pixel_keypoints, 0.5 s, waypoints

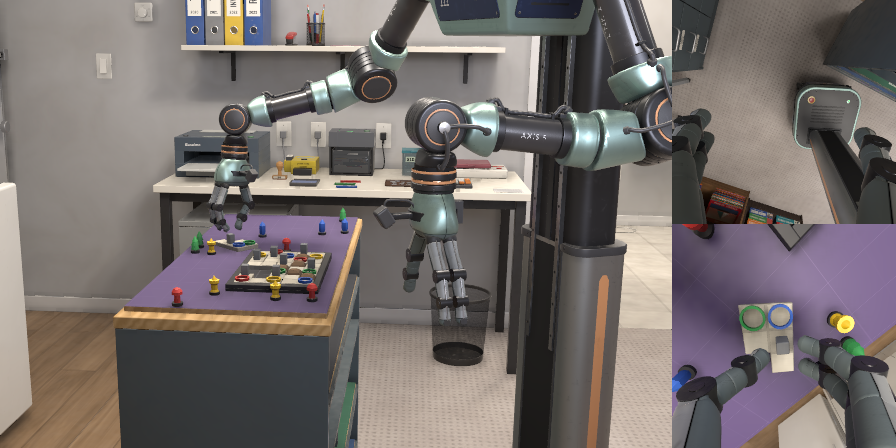R -238 -1 1880, -7 99 15, -71 5 -70, 26, tips 0 -22 146, 12 21 147, -12 21 147. L 128 99 1134, -1 98 21, -30 -20 93, 126, tips 0 75 145, 12 -74 147, -12 -74 147. Base. Camera 464, 1 -98 -21

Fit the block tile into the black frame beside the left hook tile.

R398435502400512499390514507t500512500i500488500m500490500 L595479500 B500500500
